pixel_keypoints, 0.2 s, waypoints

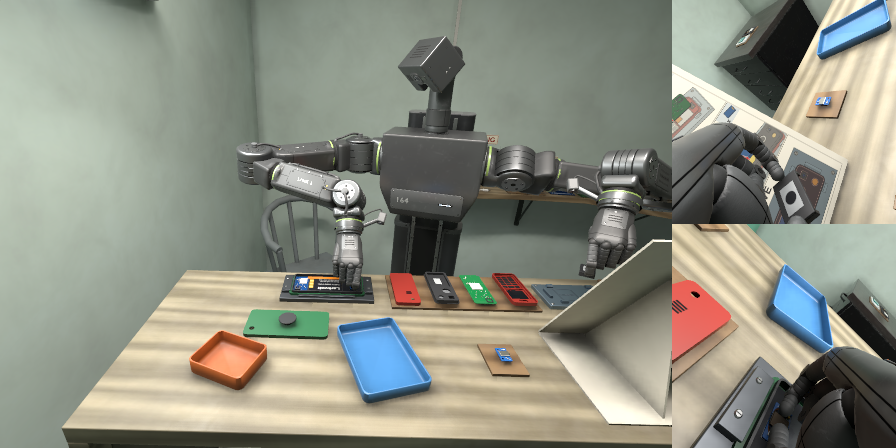R 39 139 783, -2 93 36, -2 36 -93, 2, tips 15 28 90, 16 48 91, 5 37 60, -8 33 53, -18 33 48. L 463 86 646, -2 92 38, 59 -30 75, 21, tips 15 -16 92, 15 -60 92, 5 -38 53, -9 -36 47, -19 -35 43. Base. Camera 441, 2 -92 -38

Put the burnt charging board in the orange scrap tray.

R518517499516588495516594503t501504498i500495498m500500498r500500498l501500498 L771477500751565491750573509t501484494i501515493m500500500r500500500l500500501 B500500500
